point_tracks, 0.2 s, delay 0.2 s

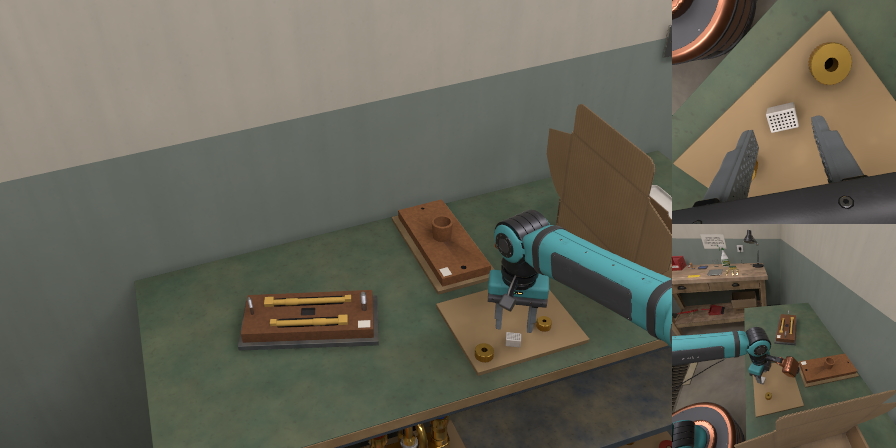R 359 200 1449, 8 79 61, -97 -8 22, 50. Base. Camera 1138, -8 -79 -61
0: (518.0, 278.1, 1.376)
1: (531.2, 324.5, 1.441)
2: (495.7, 320.8, 1.457)
base: (0.000, 0.000, 0.000)

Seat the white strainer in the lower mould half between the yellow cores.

0: (518.0, 281.4, 1.381)
1: (531.6, 327.4, 1.446)
2: (496.1, 324.0, 1.461)
